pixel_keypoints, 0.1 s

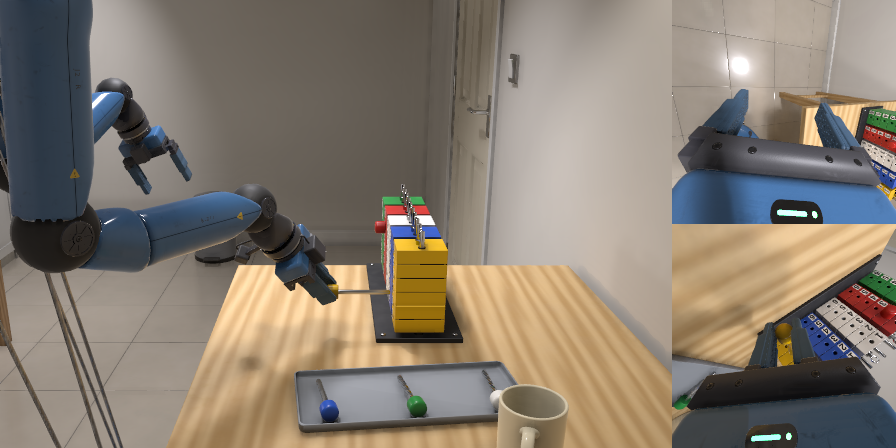R -17 114 1182, 50 62 60, 1 -70 71, 23. L -384 -98 1548, 36 76 55, 93 -28 -23, 94. Base. Camera 529, 0 -96 -28

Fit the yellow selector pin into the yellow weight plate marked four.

R455536500492608503493585497 L304369500 B500500500
